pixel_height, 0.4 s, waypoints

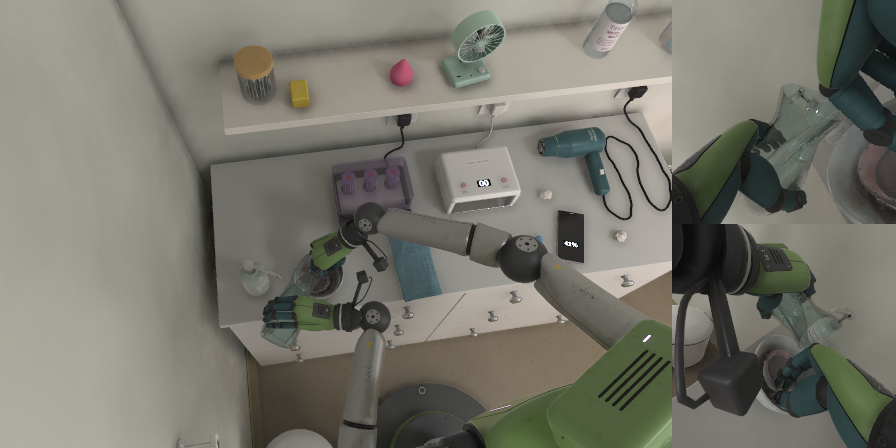R -13 1228 419, -4 100 -1, -92 -4 -40, 2, tips 15 38 124, 23 54 125, 7 56 124, -10 43 56, -22 42 51. L -116 1193 298, -70 71 -4, 71 69 -16, 71, tips 18 -3 124, 21 -88 125, 4 -90 126, -13 -92 121, -28 -90 109. Camera 1272, 1 91 41, 100 -1 0

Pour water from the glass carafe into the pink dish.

R327270043500500500498t501512495i499495498m499495498r500500500l501499500 L283316065514500493485t497462495i500518499m501511499r501504500l502500500
